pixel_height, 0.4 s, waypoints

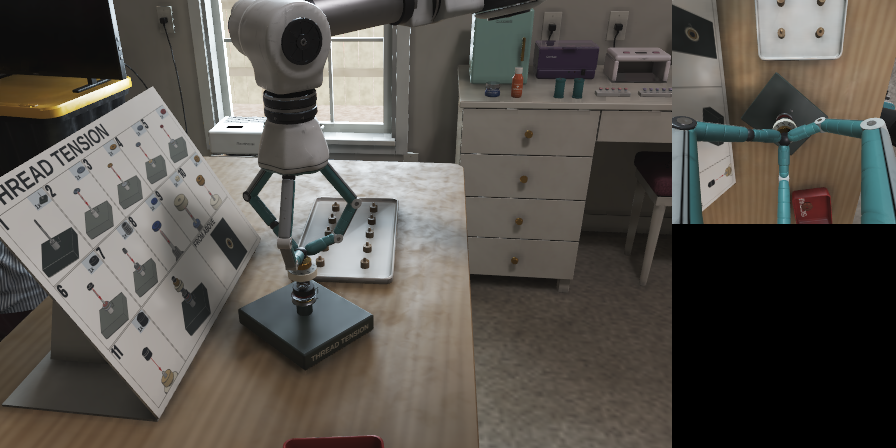R -57 406 678, 0 100 0, 79 0 -61, 10, tips 0 -11 166, 11 6 166, -10 6 166. Base. Camera 494, -1 45 89, 100 3 0

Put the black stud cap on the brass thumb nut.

R301271086500500500490t500504498i494496497m506497497 B500500500
